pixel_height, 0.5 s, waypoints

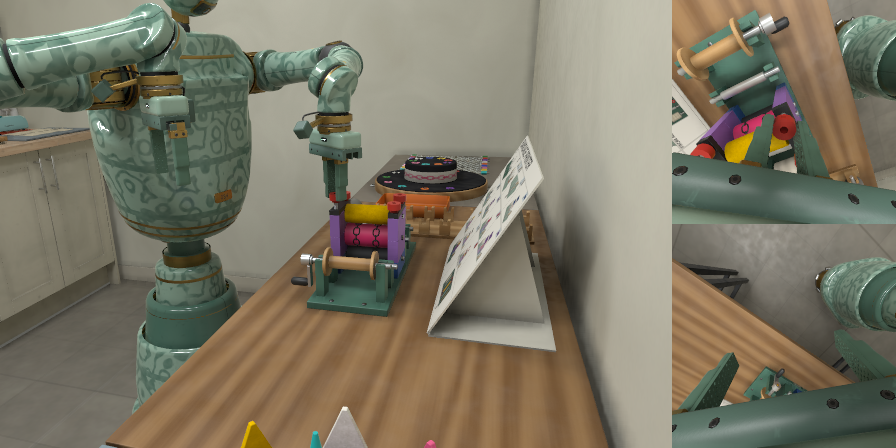R -274 164 828, 0 100 0, -55 0 84, 110. L -7 244 979, 0 100 1, -58 -1 81, 24. Base. Camera 424, -1 30 95, 100 3 0

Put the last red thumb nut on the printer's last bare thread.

R171170260 L335197169499500501496 B500500500
